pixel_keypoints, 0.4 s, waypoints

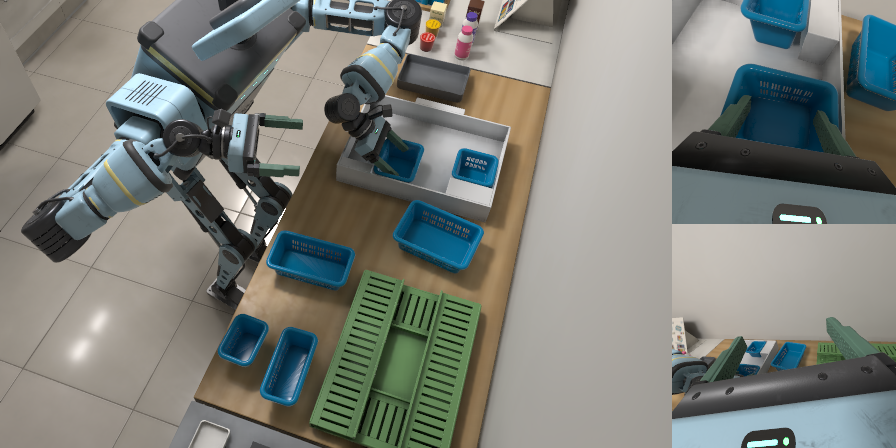R -78 -147 1149, 100 6 6, -2 81 -58, 110. L 163 -167 1581, 71 58 40, -33 78 -54, 86. Base. Camera 1258, 2 -57 -82

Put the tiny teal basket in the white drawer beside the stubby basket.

R396377500 L529362501556423504565388498
